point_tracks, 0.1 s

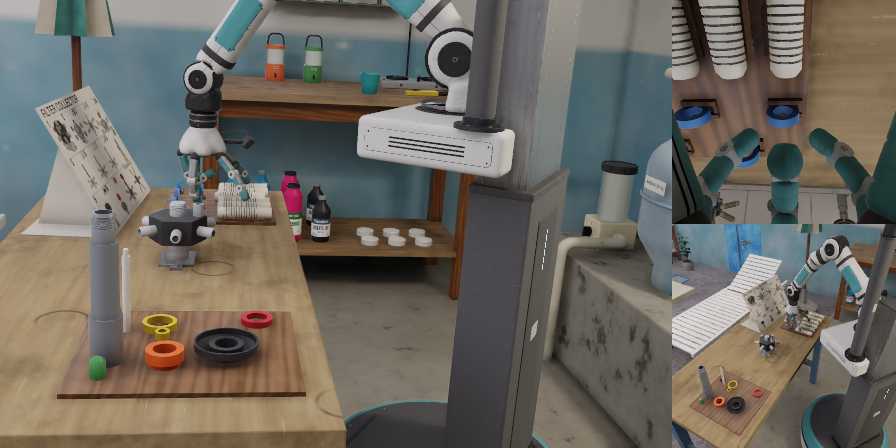R -296 -68 1745, -6 96 27, -74 14 -66, 98, tips 0 -119 127, 110 -36 130, 18 25 147, 13 -17 93, -29 -9 147. Base. Camera 482, 6 -96 -27
0: (201.6, 138.1, 1.712)
1: (223.0, 188.9, 1.784)
2: (177.7, 195.1, 1.706)
3: (0.000, -0.119, 0.127)
4: (0.110, -0.036, 0.130)
5: (0.018, 0.025, 0.147)
6: (0.013, -0.017, 0.093)
7: (-0.029, -0.009, 0.147)
base: (0.000, 0.000, 0.000)

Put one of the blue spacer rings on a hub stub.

0: (202.0, 140.4, 1.714)
1: (223.3, 191.0, 1.786)
2: (178.1, 197.4, 1.708)
4: (0.112, -0.036, 0.129)
6: (0.013, -0.016, 0.093)
7: (-0.030, -0.009, 0.147)
